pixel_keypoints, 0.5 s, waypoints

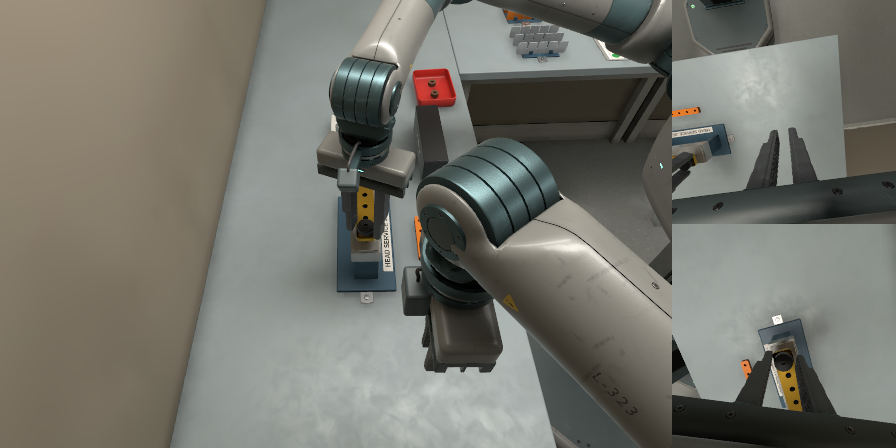R 48 2 730, 5 61 79, -91 -30 29, 36. L 111 143 500, 5 60 80, -1 80 -60, 16. Base. Camera 729, -5 -61 -79

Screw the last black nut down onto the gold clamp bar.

R528425501538485529518517472 L614615500 B500500500
